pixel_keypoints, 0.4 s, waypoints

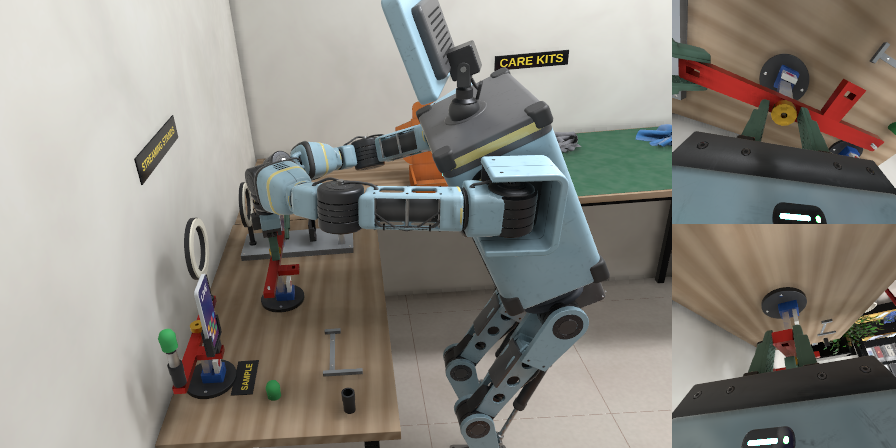R -157 32 1607, 6 98 -21, 100 -8 -5, 26. L -161 71 1493, 9 88 47, 19 45 -87, 41. Base. Camera 1703, -9 -88 -47

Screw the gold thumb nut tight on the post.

R442455500441516500448516500 L432478501439541512438535489 B500500500
